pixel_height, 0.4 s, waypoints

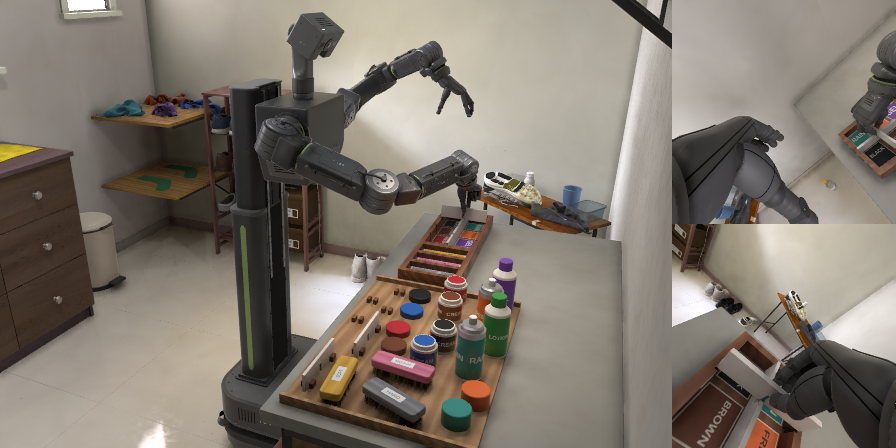R 398 649 1745, 6 100 4, 42 -6 91, 2, tips 13 31 104, 20 45 105, 6 46 105, -8 36 47, -18 36 43. L 379 389 1933, 0 100 0, -92 0 39, 81, tips 13 10 103, 18 -89 104, 3 -90 105, -11 -90 102, -24 -88 86. Base. Camera 734, 0 37 93, 100 0 0

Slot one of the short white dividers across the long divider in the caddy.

R464209080500500502498t502513495i498492497m499494497r500500500l500500500 L453112344500500500500 B500500500
